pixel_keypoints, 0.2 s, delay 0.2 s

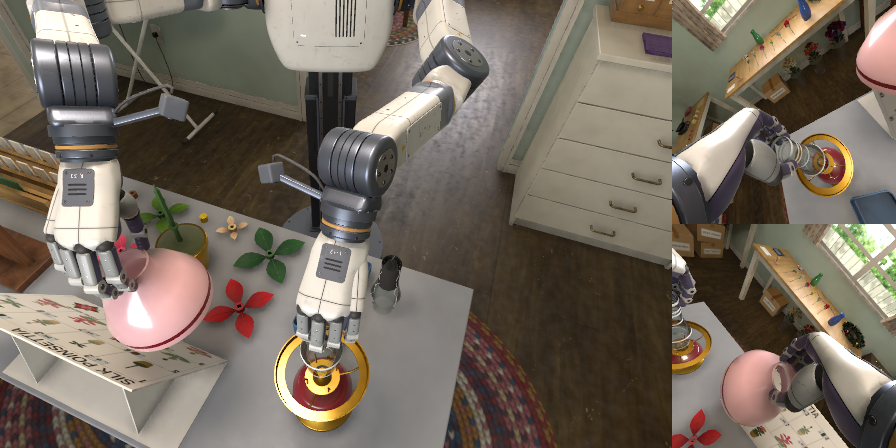R -257 49 497, 2 64 76, -1 76 -64, 48, tips 15 16 124, 21 77 125, 5 82 125, -12 75 121, -28 77 109. L -21 128 532, -1 63 77, 27 -74 61, 33, tips 15 -24 124, 21 -71 126, 4 -72 126, -12 -65 122, -28 -66 109. Base. Camera 829, 1 -64 -77

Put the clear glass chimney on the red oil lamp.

R251455498306529489292581509t500518497i499493499m500491498r501498500l500500500 L480578521486629508478667525t502478494i499515496m500508498r500500500l500500500 B500500500
